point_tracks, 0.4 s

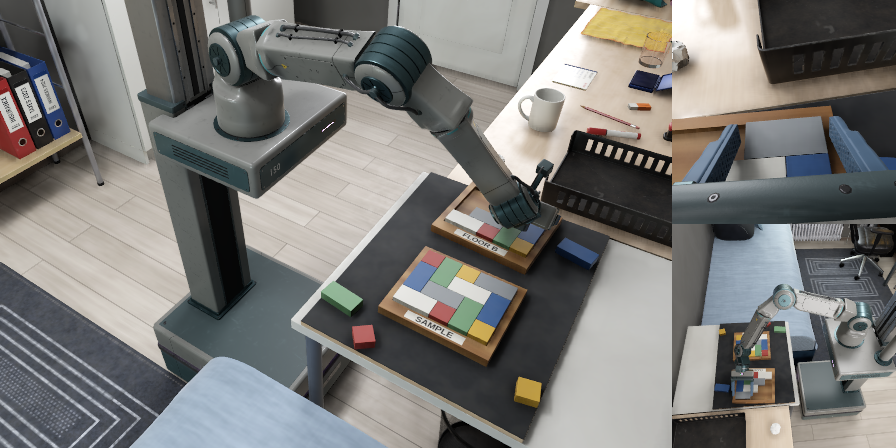R 433 -29 1227, 49 2 87, 79 41 -45, 82. Base. Camera 852, 0 -74 -67
0: (523.5, 207.0, 1.122)
1: (512.5, 200.5, 1.250)
2: (557.2, 219.1, 1.203)
base: (0.000, 0.000, 0.000)

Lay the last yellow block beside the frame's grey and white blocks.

0: (524.9, 203.5, 1.116)
1: (513.5, 197.5, 1.244)
2: (558.5, 216.0, 1.198)
